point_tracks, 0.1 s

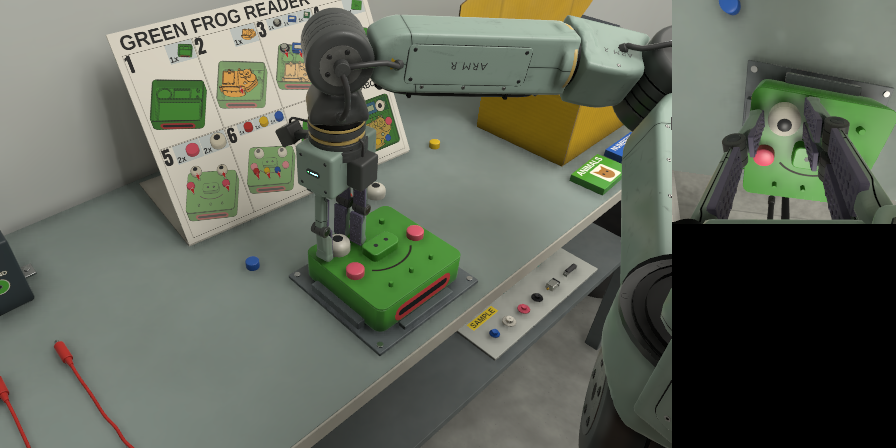R 2 16 738, 1 77 64, 62 -50 60, 38. Camera 555, -1 -77 -64
0: (336.0, 156.2, 0.662)
1: (322.0, 247.8, 0.721)
2: (350.4, 224.2, 0.756)

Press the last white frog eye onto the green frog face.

0: (336.0, 153.7, 0.659)
1: (322.0, 245.8, 0.719)
2: (350.5, 222.2, 0.753)
